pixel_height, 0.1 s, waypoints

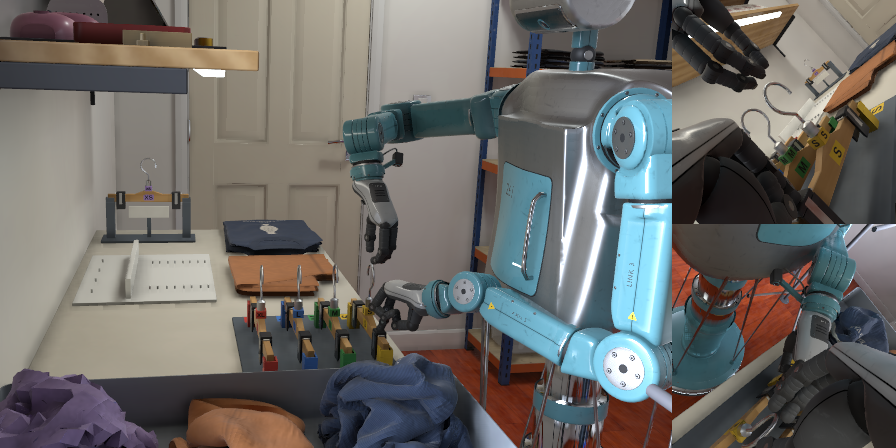R 88 343 1362, -12 95 28, 37 30 -88, 24, tips 15 28 124, 24 66 125, 6 67 125. L 104 463 1275, -39 86 33, 66 51 -55, 0, tips 21 -45 80, 17 -51 125, 6 -43 75. Base. Camera 548, 1 21 98, 100 -4 0

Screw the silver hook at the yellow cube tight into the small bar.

R371253199500412500501t500500500i500500500m500500500 L381332074498500498500t501500501i500501499m500500500 B500500500
